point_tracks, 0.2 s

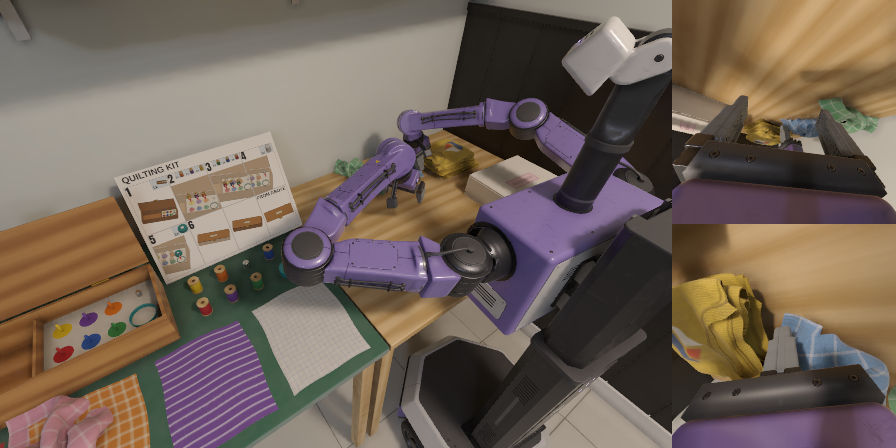R 313 -216 1246, 34 56 76, -79 61 -9, 0. L 198 -93 976, 28 32 91, -87 -31 38, 94. Base. Camera 717, -2 -74 -67
0: (413.5, 141.5, 1.155)
1: (420.7, 163.7, 1.247)
2: (416.6, 166.8, 1.245)
10: (398.1, 172.9, 0.867)
11: (384.4, 186.1, 0.997)
12: (421.2, 197.0, 0.955)
base: (0.000, 0.000, 0.000)

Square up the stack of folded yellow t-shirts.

0: (417.0, 140.5, 1.162)
1: (424.2, 162.4, 1.254)
2: (419.6, 165.9, 1.252)
10: (398.2, 173.0, 0.867)
11: (384.4, 186.2, 0.997)
12: (421.2, 197.0, 0.954)
